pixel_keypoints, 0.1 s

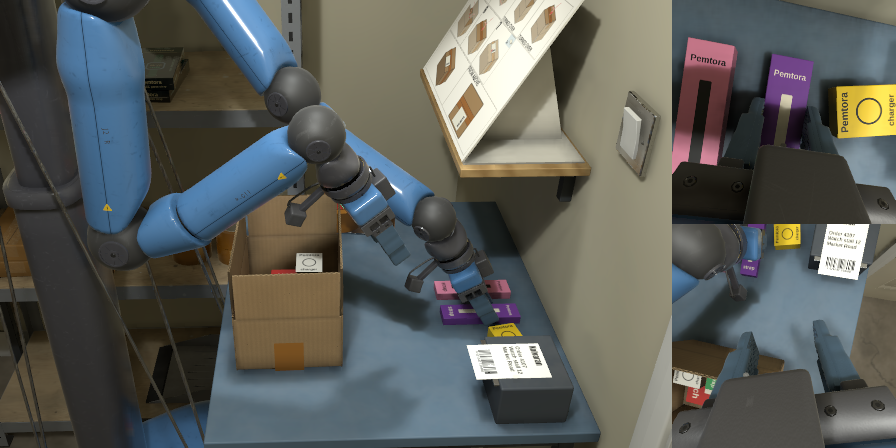R 78 27 1054, 46 63 62, 38 49 -78, 55. L 273 154 1298, 49 73 48, 4 53 -85, 38. Base. Camera 834, 1 -85 -53

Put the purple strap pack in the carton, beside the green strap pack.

R519451501542507507569556494 L619553498651635501645610495
